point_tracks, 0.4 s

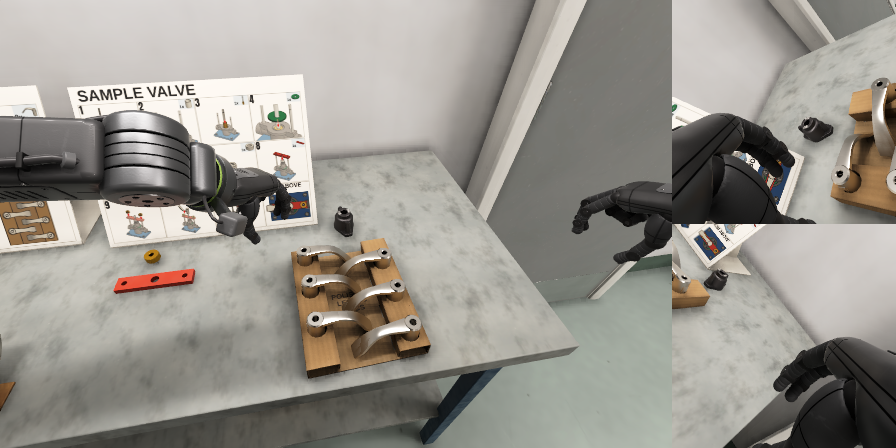R 361 22 418, -7 63 77, -48 -70 53, 44, tips 13 11 104, 20 67 105, 5 67 106, -8 33 55, -18 32 50. L -100 -1 454, 2 64 77, -52 66 -54, 44, tips 13 -11 105, 20 -67 106, 5 -68 106, -8 -34 55, -18 -33 50. Base. Camera 1347, 0 -72 -69
0: (684.1, 171.8, 0.326)
1: (624.0, 256.9, 0.401)
2: (579.8, 222.7, 0.435)
3: (0.013, 0.011, 0.104)
4: (0.020, 0.067, 0.105)
5: (0.005, 0.067, 0.106)
6: (-0.008, 0.033, 0.055)
7: (-0.018, 0.032, 0.050)
10: (247.4, 157.0, 0.362)
11: (252.7, 237.6, 0.437)
12: (280.6, 208.8, 0.471)
13: (0.013, -0.011, 0.105)
14: (0.020, -0.067, 0.106)
15: (0.005, -0.068, 0.106)
16: (-0.008, -0.034, 0.055)
17: (-0.018, -0.033, 0.050)
base: (0.000, 0.000, 0.000)

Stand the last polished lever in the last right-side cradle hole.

0: (683.9, 171.6, 0.325)
1: (623.8, 256.8, 0.401)
2: (579.7, 222.7, 0.435)
7: (-0.018, 0.033, 0.049)
10: (177.8, 162.2, 0.360)
11: (198.4, 241.0, 0.438)
12: (236.3, 215.5, 0.463)
